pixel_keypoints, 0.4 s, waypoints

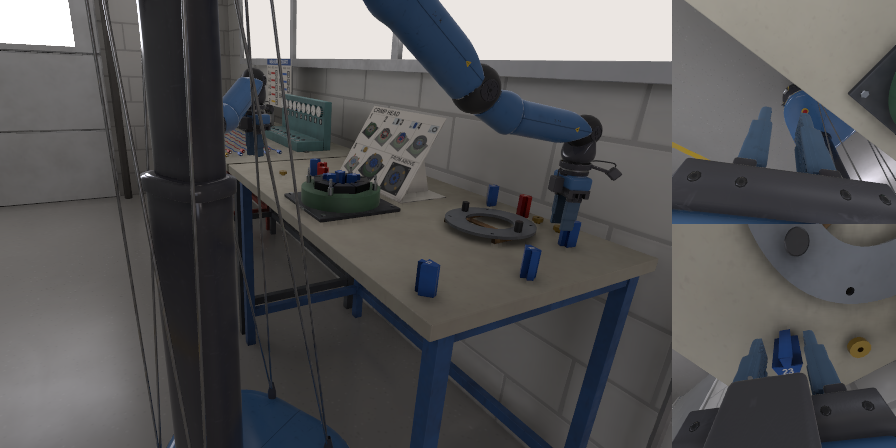R 562 -5 1073, -4 94 34, 3 -34 94, 42. L -264 -235 1411, -4 94 34, 81 23 -54, 28. Base. Camera 402, 4 -94 -34

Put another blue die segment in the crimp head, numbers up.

R734425500726498516720492485 L418335500 B500500500
